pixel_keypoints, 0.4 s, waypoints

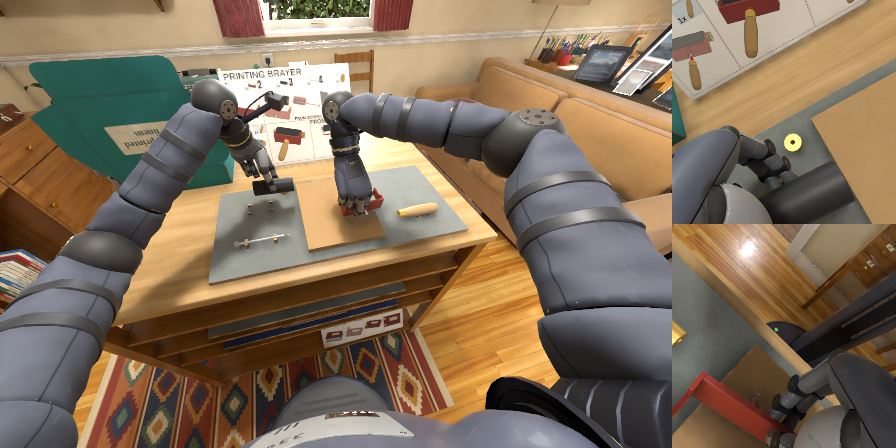R 48 -47 571, -7 53 85, 37 80 -47, 0, tips 15 40 123, 24 55 125, 7 55 124, -10 42 56, -22 42 51. L -164 -101 579, 29 83 49, 22 44 -87, 32, tips 16 -24 124, 24 -71 125, 7 -70 125, -10 -43 56, -22 -42 51. Head -8 49. Camera 468, 0 -67 -75

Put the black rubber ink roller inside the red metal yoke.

R527425511516471509520480509t500500500m500500500r500500500l501500500 L414370499436444511436437489t503473492i498514496m499513495r500500500l500500500
